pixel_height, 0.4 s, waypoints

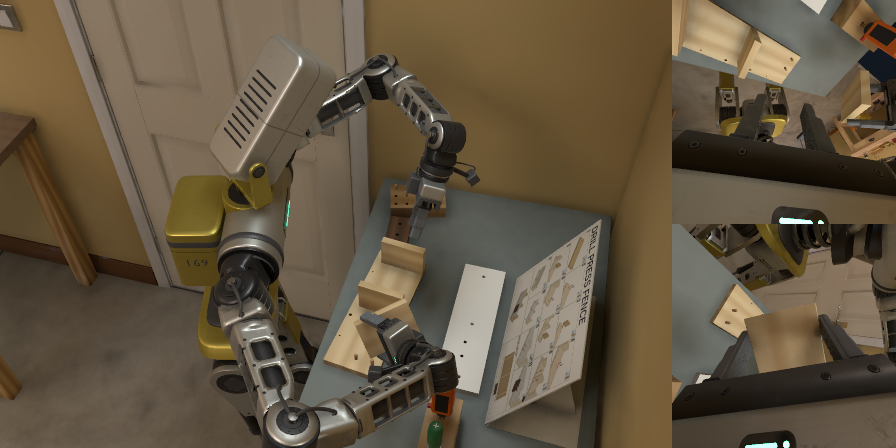R 15 1186 816, -50 50 70, -33 -86 38, 82. L 107 1116 1041, -30 90 -31, -3 -34 -94, 44. Base. Camera 1445, -4 73 69, 100 5 0

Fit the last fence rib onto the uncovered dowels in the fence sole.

R383281262512540527490 L414226329 B500500500
